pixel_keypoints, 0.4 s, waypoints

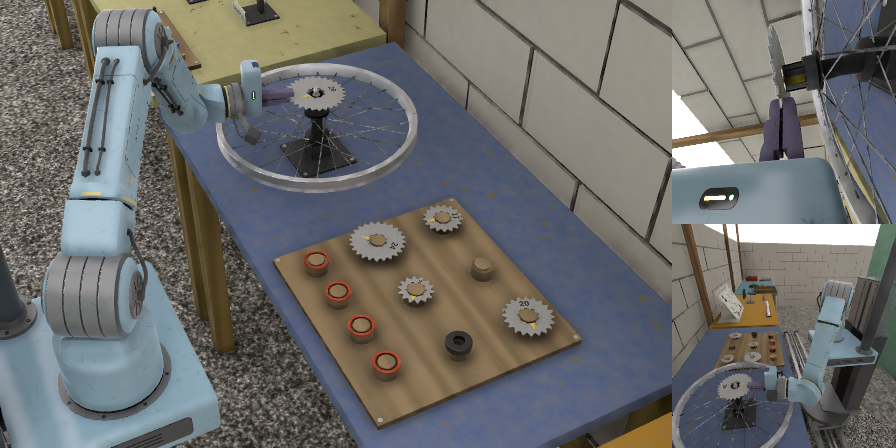R -94 -248 1749, 97 -14 20, -3 74 67, 1. Base. Camera 1949, -1 -74 -67

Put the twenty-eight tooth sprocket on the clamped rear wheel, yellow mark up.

R391330507451315508451325506 B500500500
